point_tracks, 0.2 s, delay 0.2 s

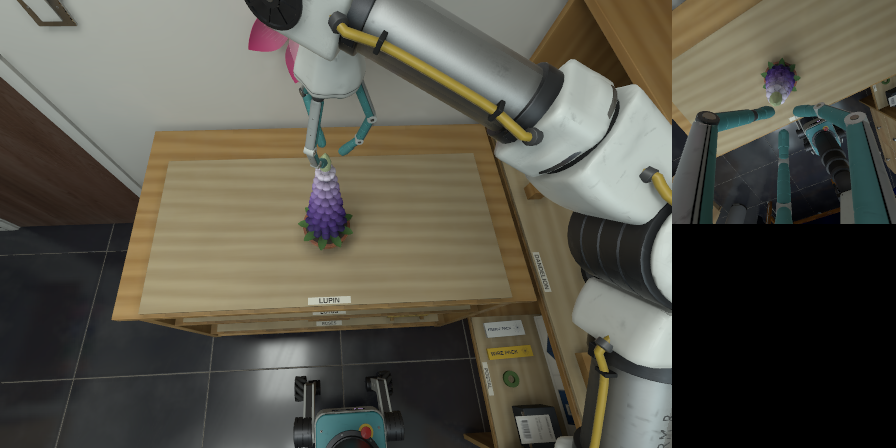R -11 -120 513, -2 40 91, 58 75 -32, 30, tips 0 -21 200, 19 10 199, -19 11 199. Base. Camera 1587, 2 -40 -91
0: (328.9, 92.1, 0.403)
1: (319.8, 139.5, 0.521)
2: (337.2, 160.1, 0.505)
3: (0.000, -0.021, 0.200)
4: (0.019, 0.010, 0.199)
5: (-0.019, 0.011, 0.199)
base: (0.000, 0.000, 0.000)

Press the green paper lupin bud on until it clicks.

0: (369.3, 139.2, 0.347)
1: (341.0, 171.2, 0.471)
2: (378.1, 215.6, 0.442)
3: (0.000, -0.041, 0.200)
4: (0.035, 0.020, 0.199)
5: (-0.036, 0.021, 0.200)
